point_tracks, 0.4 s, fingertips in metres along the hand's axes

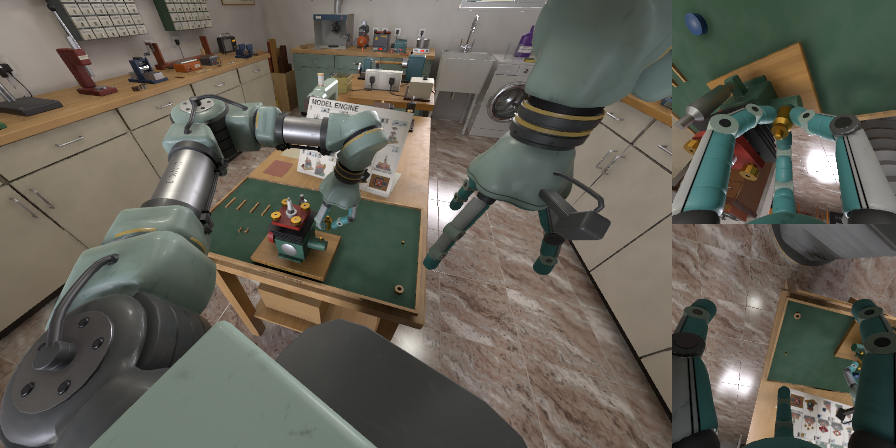R 200 22 322, 0 72 70, -84 -38 39, 142, tips 0 -82 147, 71 41 147, -71 41 147. L -19 -6 576, -28 64 72, 94 33 7, 17, tips 0 16 146, 15 -9 146, -14 -8 146. Base. Head 33 44. Camera 534, 0 -71 -70
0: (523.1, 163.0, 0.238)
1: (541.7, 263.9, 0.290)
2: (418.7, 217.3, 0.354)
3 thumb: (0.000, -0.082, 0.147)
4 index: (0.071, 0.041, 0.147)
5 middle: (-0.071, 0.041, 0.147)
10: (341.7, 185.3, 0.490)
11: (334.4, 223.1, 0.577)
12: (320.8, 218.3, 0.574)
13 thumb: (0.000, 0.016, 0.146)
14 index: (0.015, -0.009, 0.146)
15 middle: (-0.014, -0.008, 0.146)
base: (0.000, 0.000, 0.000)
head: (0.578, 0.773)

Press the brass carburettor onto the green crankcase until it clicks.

0: (523.5, 163.1, 0.238)
1: (542.0, 263.9, 0.290)
2: (419.1, 217.3, 0.354)
10: (333.0, 185.8, 0.468)
11: (323.9, 223.4, 0.556)
12: (315.7, 219.7, 0.556)
13 thumb: (0.000, 0.009, 0.143)
14 index: (0.007, -0.005, 0.142)
15 middle: (-0.004, -0.003, 0.142)
